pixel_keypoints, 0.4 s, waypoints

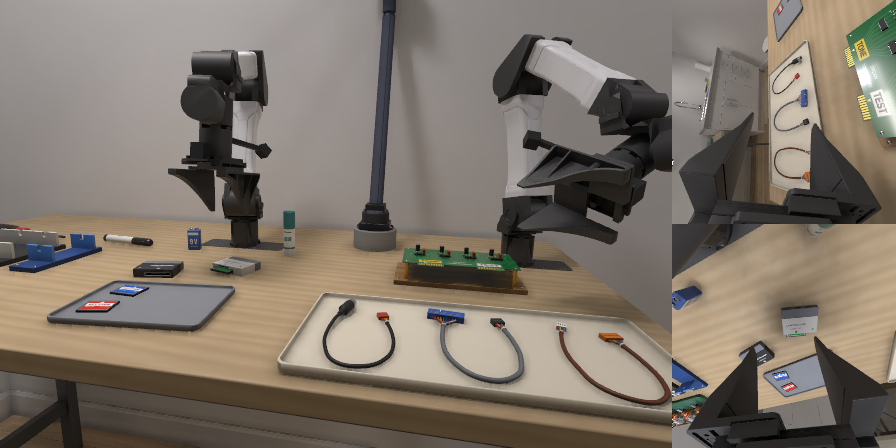R -204 -33 781, -5 99 10, 92 9 -37, 75. L 271 -28 584, -83 51 -24, 28 74 61, 75. Camera 235, 1 -98 -19

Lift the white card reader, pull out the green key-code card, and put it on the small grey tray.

R412399517390490518429496511 L727407481671507478649421537
